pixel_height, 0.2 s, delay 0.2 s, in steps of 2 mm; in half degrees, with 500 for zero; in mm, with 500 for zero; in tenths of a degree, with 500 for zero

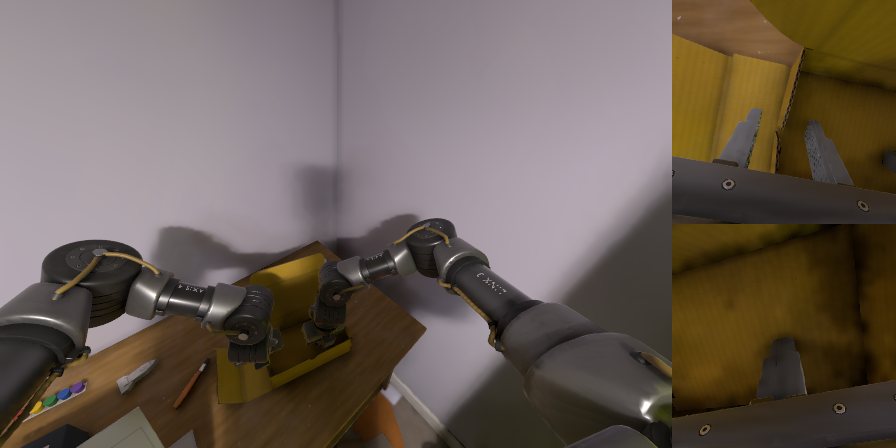R -51 691 359, -18 98 13, 89 10 43, 0. L -202 647 311, -16 92 37, 91 -1 41, 45. Base. Camera 1547, 0 57 82, 100 0 0

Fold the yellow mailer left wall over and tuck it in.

R318341423500500500500 L242353467475502477469 B500500500
